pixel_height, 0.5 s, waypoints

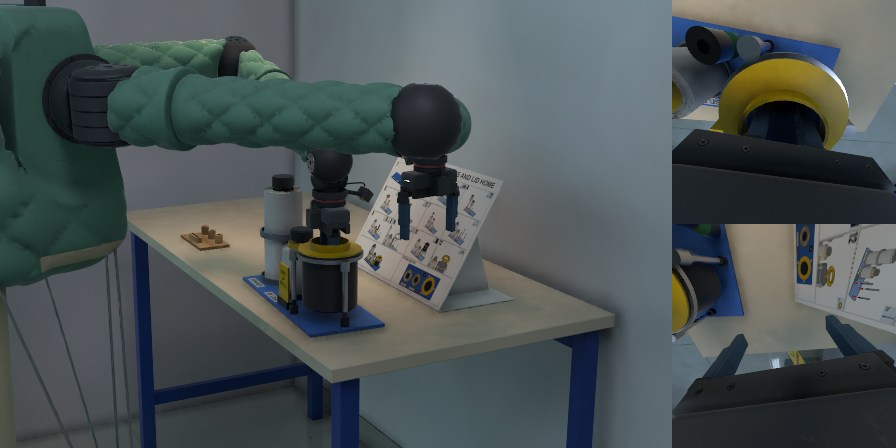R 186 516 2024, 0 100 0, 82 0 58, 110. L -12 579 1993, 0 100 0, 33 1 -94, 32. Base. Camera 697, 0 24 97, 100 0 0

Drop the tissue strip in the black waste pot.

R427228182500500500500 L329247150500500500500 B500500500
